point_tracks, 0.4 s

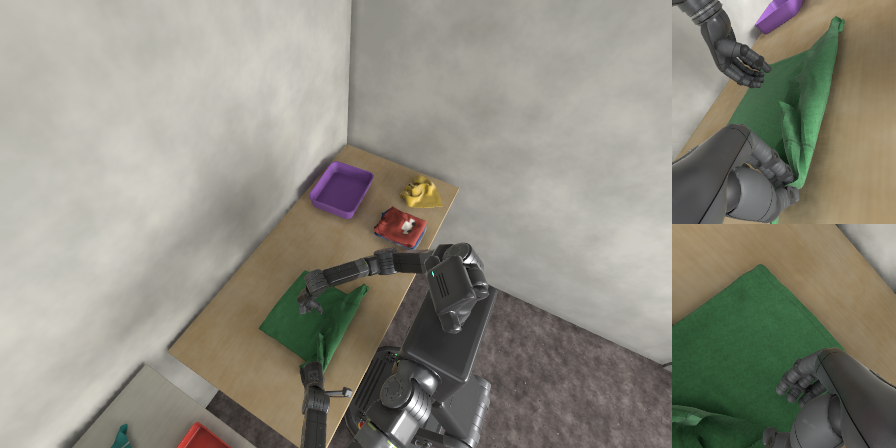R -84 342 1382, 39 69 61, -82 -4 57, 37, tips 15 21 124, 21 73 125, 4 72 125, -13 73 121, -28 75 109. L -66 550 1258, -1 53 85, 18 84 -52, 0, tips 16 -39 125, 20 -52 126, 6 -50 127, -12 -47 121, -28 -49 109. Base. Camera 1383, 0 -60 -80
0: (300.1, 292.2, 1.308)
1: (319.4, 310.6, 1.366)
2: (308.1, 308.0, 1.398)
3: (0.015, 0.021, 0.124)
4: (0.021, 0.073, 0.125)
5: (0.004, 0.072, 0.125)
6: (-0.013, 0.073, 0.121)
7: (-0.028, 0.075, 0.109)
10: (315.5, 369.9, 1.156)
11: (317.0, 378.5, 1.253)
12: (316.2, 372.6, 1.263)
13: (0.016, -0.039, 0.125)
14: (0.020, -0.052, 0.126)
15: (0.006, -0.050, 0.127)
16: (-0.012, -0.047, 0.121)
17: (-0.028, -0.049, 0.109)
base: (0.000, 0.000, 0.000)

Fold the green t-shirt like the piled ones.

0: (300.7, 296.2, 1.300)
1: (319.8, 314.1, 1.361)
2: (308.1, 311.5, 1.392)
3: (0.015, 0.020, 0.124)
5: (0.004, 0.073, 0.126)
10: (315.4, 369.9, 1.156)
11: (316.9, 378.5, 1.253)
12: (316.1, 372.6, 1.263)
13: (0.019, -0.072, 0.108)
14: (0.019, -0.034, 0.117)
15: (0.005, -0.039, 0.121)
17: (-0.028, -0.050, 0.109)
